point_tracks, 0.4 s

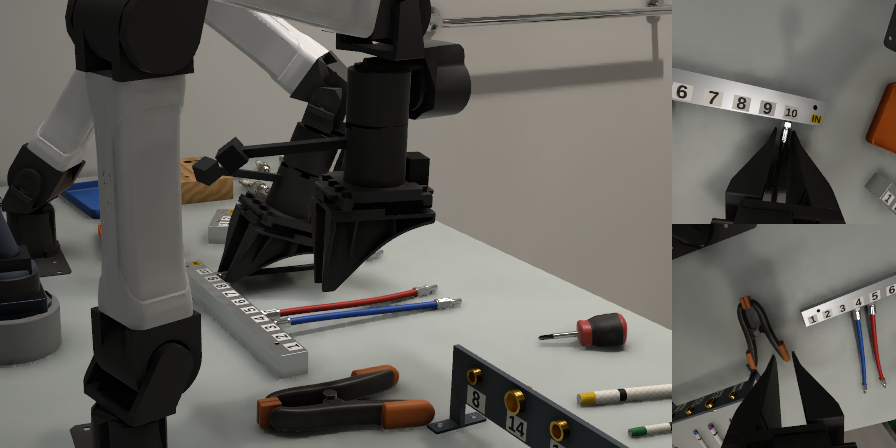R -10 48 1046, -4 96 29, -30 -29 91, 21. L -128 55 1338, -38 90 20, -46 -37 80, 19. Camera 1278, 2 -95 -30
0: (328.7, 149.1, 1.011)
1: (330.7, 281.8, 1.027)
2: (317.9, 267.2, 1.064)
10: (265.0, 177.5, 1.315)
11: (221.5, 262.4, 1.354)
12: (234.2, 275.7, 1.323)

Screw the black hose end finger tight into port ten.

0: (328.7, 149.1, 1.011)
1: (330.7, 281.8, 1.027)
2: (317.8, 267.2, 1.064)
10: (265.0, 178.8, 1.313)
11: (223.2, 265.4, 1.347)
12: (229.6, 272.7, 1.331)
